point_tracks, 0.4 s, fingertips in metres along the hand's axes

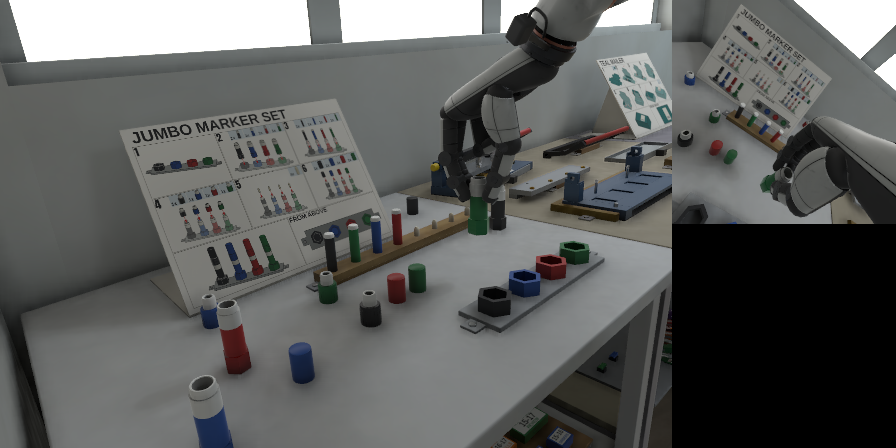R 206 -51 660, 10 94 32, -59 -21 78, 14, tips 22 48 176, 34 82 177, 8 84 178, -14 60 80, -31 59 72. Base. Camera 1167, -10 -94 -32
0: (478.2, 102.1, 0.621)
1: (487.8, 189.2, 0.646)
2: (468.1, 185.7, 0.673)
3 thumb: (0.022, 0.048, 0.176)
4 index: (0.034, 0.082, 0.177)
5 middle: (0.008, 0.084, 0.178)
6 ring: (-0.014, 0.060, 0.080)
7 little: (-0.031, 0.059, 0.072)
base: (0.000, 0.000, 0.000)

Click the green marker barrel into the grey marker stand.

0: (553.8, 73.3, 0.619)
1: (556.2, 161.3, 0.650)
2: (542.7, 160.0, 0.665)
3 thumb: (0.025, 0.081, 0.163)
4 index: (0.031, 0.065, 0.171)
5 middle: (0.008, 0.067, 0.170)
6 ring: (-0.014, 0.061, 0.079)
7 little: (-0.030, 0.059, 0.072)
